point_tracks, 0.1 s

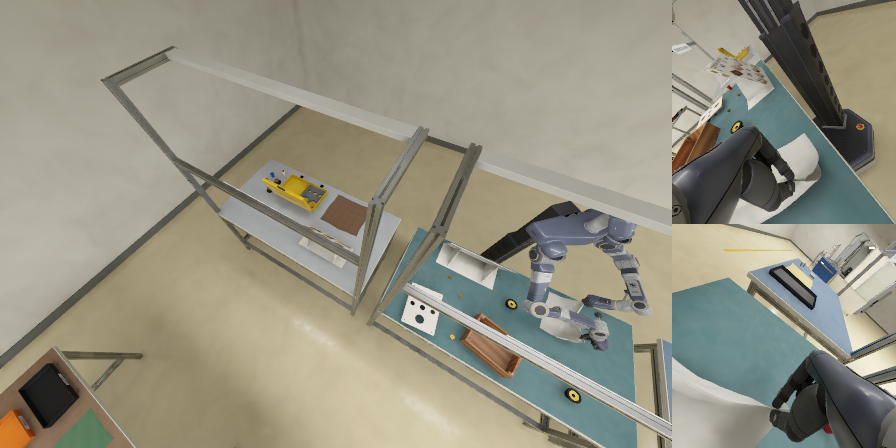R 1519 705 1356, 2 51 86, 84 45 -29, 3, tips 14 22 124, 20 34 119, 6 45 63, -10 43 56, -22 42 51. L 1622 513 1467, 2 51 86, 84 45 -29, 0, tips 12 -30 124, 19 -41 122, 6 -45 63, -10 -43 56, -22 -42 51. Base. Camera 2501, -3 -52 -86
0: (606.3, 338.1, 1.252)
1: (583.9, 338.4, 1.359)
2: (588.3, 340.6, 1.352)
3: (0.014, 0.022, 0.124)
4: (0.020, 0.034, 0.119)
5: (0.006, 0.045, 0.063)
6: (-0.010, 0.043, 0.056)
7: (-0.022, 0.042, 0.051)
10: (601.1, 297.2, 1.364)
11: (584.6, 302.2, 1.464)
12: (581.0, 300.5, 1.470)
13: (0.012, -0.030, 0.124)
14: (0.019, -0.041, 0.122)
15: (0.006, -0.045, 0.063)
16: (-0.010, -0.043, 0.056)
17: (-0.022, -0.042, 0.051)
base: (0.000, 0.000, 0.000)

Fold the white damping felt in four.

0: (607.7, 341.4, 1.266)
1: (585.8, 341.6, 1.371)
2: (589.7, 343.6, 1.365)
3: (0.017, 0.038, 0.120)
4: (0.021, 0.029, 0.116)
5: (0.006, 0.044, 0.063)
6: (-0.010, 0.043, 0.055)
7: (-0.021, 0.041, 0.051)
10: (602.4, 300.6, 1.377)
11: (586.1, 305.4, 1.476)
12: (582.6, 303.7, 1.482)
13: (0.017, -0.048, 0.118)
14: (0.021, -0.028, 0.115)
17: (-0.021, -0.042, 0.051)
